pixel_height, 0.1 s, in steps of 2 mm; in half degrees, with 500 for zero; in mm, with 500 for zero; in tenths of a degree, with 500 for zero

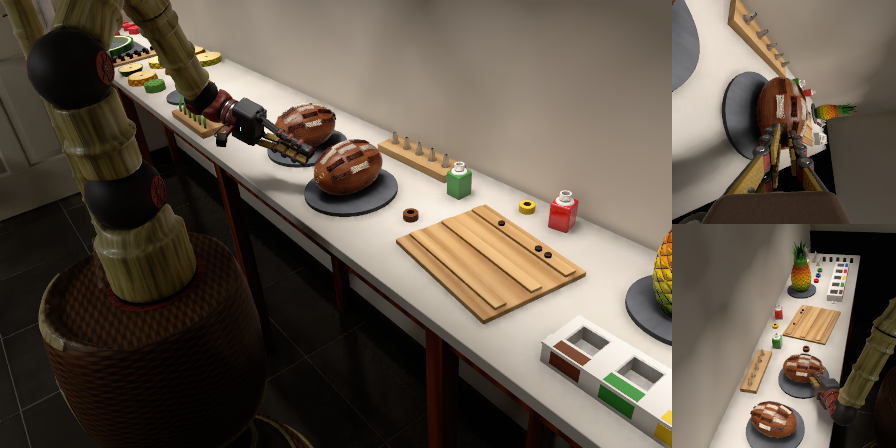R -133 556 1136, 83 39 -40, 26 -90 -35, 11. Base. Camera 1510, -6 55 83, 99 11 0

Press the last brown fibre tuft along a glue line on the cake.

R304154472499500500498 B500500500
